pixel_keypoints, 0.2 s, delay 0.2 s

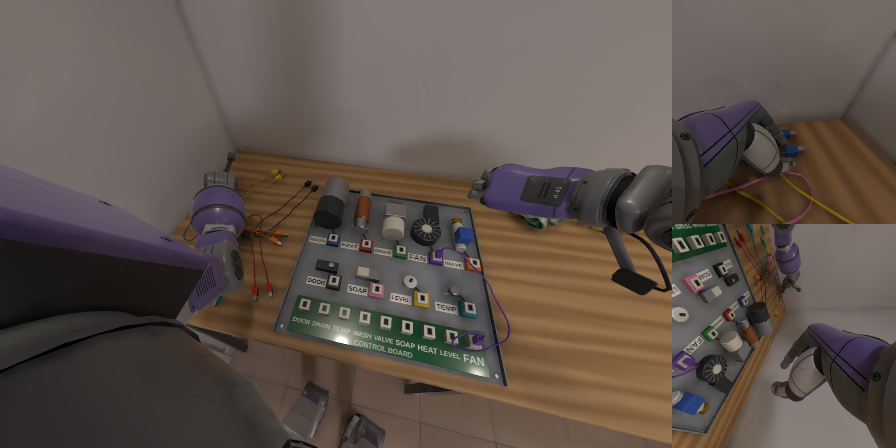R 273 -49 398, 25 -14 96, -95 -25 21, 13, tips 15 27 124, 15 67 125, 6 44 74, -10 40 66. L -381 -155 808, 15 -8 99, 98 17 -14, 12, tips 15 -27 124, 15 -66 125, 7 -44 75, -10 -41 66. Base. Head 28 52. Camera 1406, 0 -61 -79

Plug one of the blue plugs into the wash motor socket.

R690461499660460501643455498t500500500i499500500m500499499r500500500 L372429517398437516393435514t500496500i501505500m500500500r500500500 B500500500
